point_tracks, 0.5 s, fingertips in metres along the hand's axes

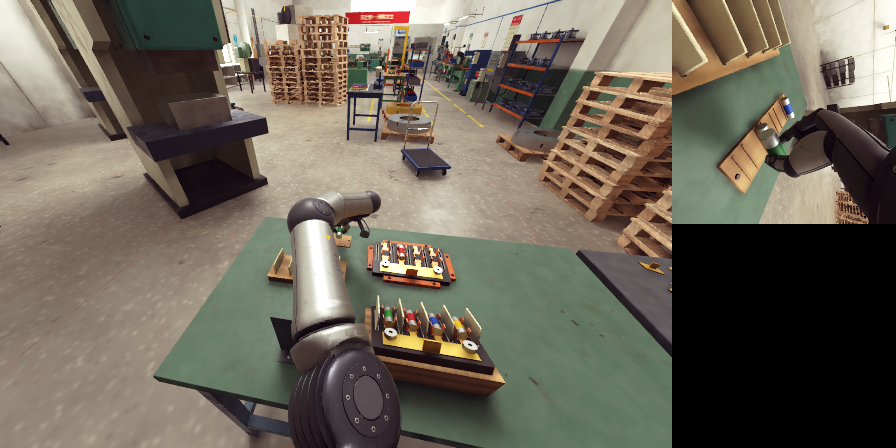R 13 27 834, 6 53 85, -98 -11 13, 9, tips 13 24 104, 13 53 106, 6 38 53, -9 36 47. Base. Head -80 38. Camera 1457, 0 -79 -62
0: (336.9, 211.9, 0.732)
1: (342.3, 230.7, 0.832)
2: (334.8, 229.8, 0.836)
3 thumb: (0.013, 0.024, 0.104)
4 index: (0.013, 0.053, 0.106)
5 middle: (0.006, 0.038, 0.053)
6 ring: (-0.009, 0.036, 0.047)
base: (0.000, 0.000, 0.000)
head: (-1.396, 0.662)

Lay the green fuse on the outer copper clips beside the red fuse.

0: (379.1, 217.4, 0.682)
1: (378.6, 236.5, 0.782)
2: (372.8, 235.8, 0.785)
3 thumb: (0.014, 0.039, 0.100)
4 index: (0.015, 0.036, 0.100)
